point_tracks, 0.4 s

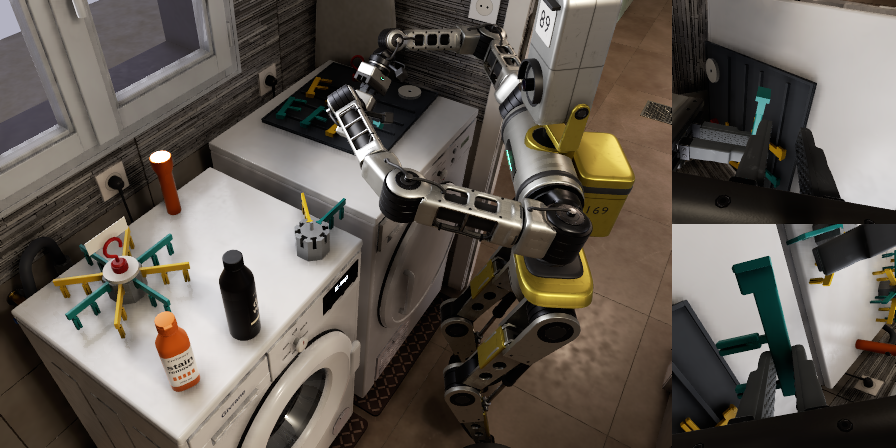R 57 -300 1510, -44 89 12, -46 -11 -88, 16. L 75 -248 1430, 27 9 96, -44 90 4, 24. Base. Camera 1915, 0 -73 -69
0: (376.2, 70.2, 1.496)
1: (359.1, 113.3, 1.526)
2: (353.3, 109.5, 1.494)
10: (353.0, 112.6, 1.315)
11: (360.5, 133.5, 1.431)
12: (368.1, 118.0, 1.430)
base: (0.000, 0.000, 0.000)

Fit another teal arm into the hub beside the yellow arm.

0: (373.0, 75.4, 1.491)
1: (355.8, 118.2, 1.507)
2: (352.9, 116.0, 1.489)
10: (357.2, 112.5, 1.331)
11: (363.9, 131.4, 1.448)
12: (371.0, 115.8, 1.445)
